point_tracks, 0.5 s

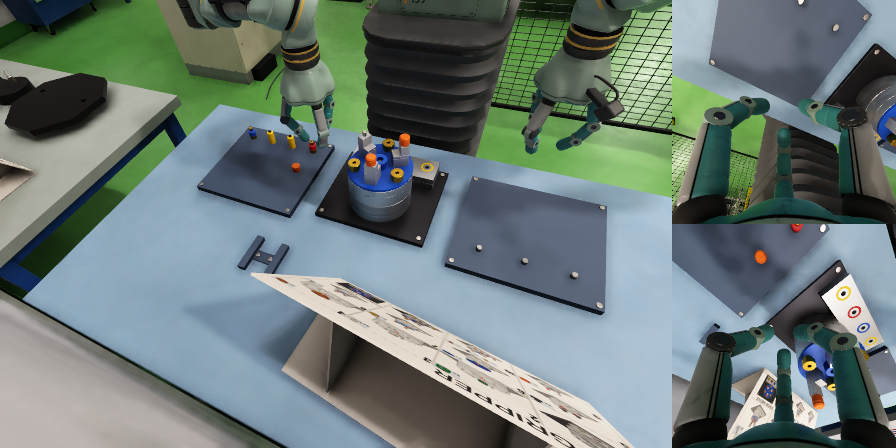R -39 -175 691, 10 60 79, 99 3 -15, 28, tips 0 -22 146, 19 11 146, -19 11 146. L 346 -142 584, 10 60 79, -82 50 -27, 39, tips 0 28 147, 24 -14 147, -24 -14 147. Base. Camera 590, -10 -60 -79
0: (304.6, 77.2, 0.596)
1: (303.2, 134.2, 0.695)
2: (327.0, 133.9, 0.688)
3: (0.000, -0.022, 0.146)
4: (0.019, 0.011, 0.146)
5: (-0.019, 0.011, 0.146)
10: (575.5, 68.5, 0.488)
11: (531.5, 144.9, 0.576)
12: (555.2, 129.5, 0.592)
13: (0.000, 0.028, 0.147)
14: (0.024, -0.014, 0.147)
15: (-0.024, -0.014, 0.147)
base: (0.000, 0.000, 0.000)

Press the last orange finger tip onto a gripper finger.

0: (276.0, 92.2, 0.687)
1: (277.9, 141.0, 0.785)
2: (299.0, 140.4, 0.779)
10: (575.1, 68.2, 0.488)
11: (531.2, 144.7, 0.576)
12: (555.0, 129.3, 0.592)
14: (0.024, -0.013, 0.146)
